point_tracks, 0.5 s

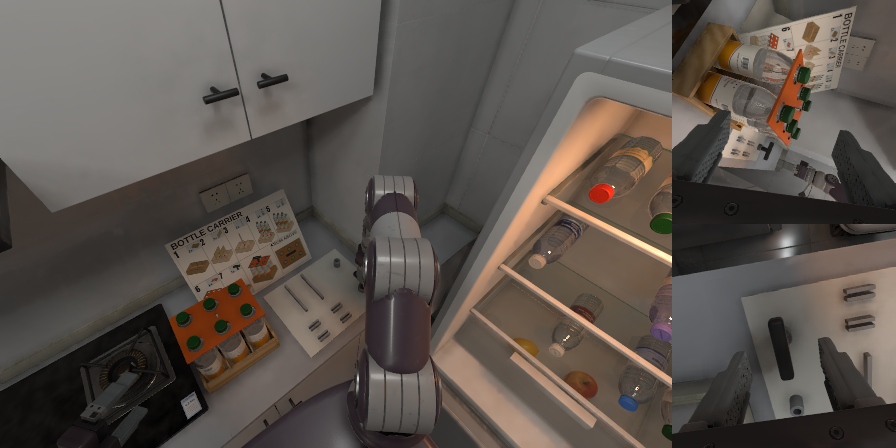R 108 160 978, -1 70 72, -76 46 -46, 62. L -418 356 619, 19 -39 90, 7 -91 -41, 94. Base. Head -36 46. Camera 1760, 0 -69 -72
0: (371.6, 248.7, 0.892)
1: (376.9, 265.5, 0.997)
2: (359.1, 279.1, 0.959)
10: (75.3, 460.2, 0.510)
11: (126.2, 376.6, 0.595)
12: (137.4, 414.0, 0.642)
base: (0.000, 0.000, 0.000)
head: (-0.629, 0.803)

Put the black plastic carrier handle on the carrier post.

0: (375.1, 249.0, 0.899)
1: (380.2, 265.4, 1.004)
2: (362.7, 279.0, 0.967)
10: (75.0, 460.0, 0.510)
11: (126.0, 376.5, 0.595)
12: (137.2, 414.0, 0.642)
head: (-0.627, 0.803)
